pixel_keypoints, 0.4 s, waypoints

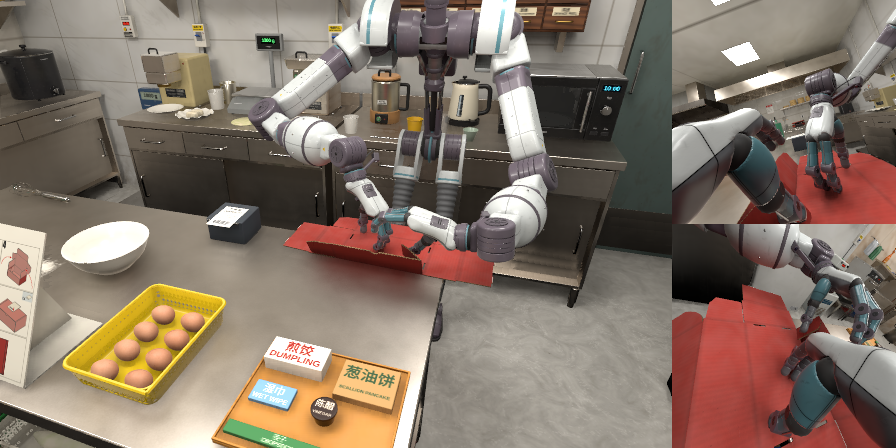R 106 32 1243, -2 83 56, 51 49 -71, 65, tips 21 15 153, 30 100 154, 6 101 154. L 153 35 1096, -56 38 73, 75 60 26, 100, tips 23 3 154, 30 -118 154, 5 -117 154. Base. Camera 1464, -2 -87 -49

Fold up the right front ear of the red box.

R538468503525506507543532504t500500500i499506501m500498500 L585500500568545498537507500t500498500m500500500 B500500500
